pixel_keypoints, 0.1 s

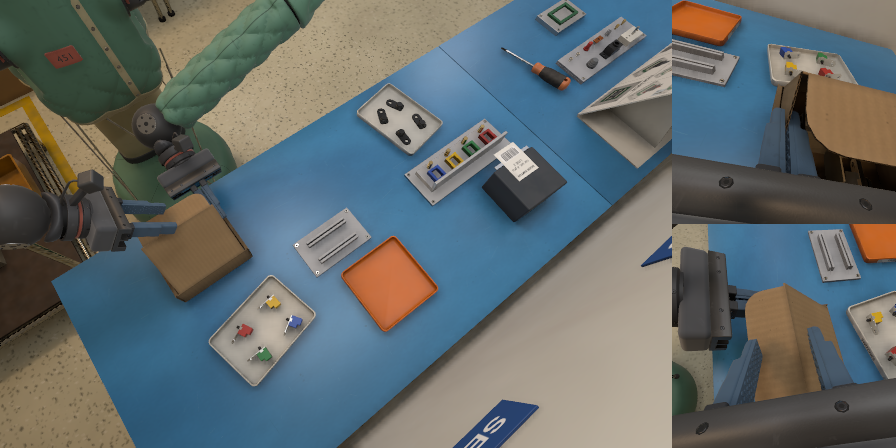R -308 -10 675, 65 -1 76, 58 64 -50, 44. L -236 -19 762, 56 83 8, -79 56 -25, 1. Base. Camera 1692, 3 -36 -93

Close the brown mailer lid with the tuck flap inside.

R260489526328474521341507522 L348410500379488501386481499 B500500500
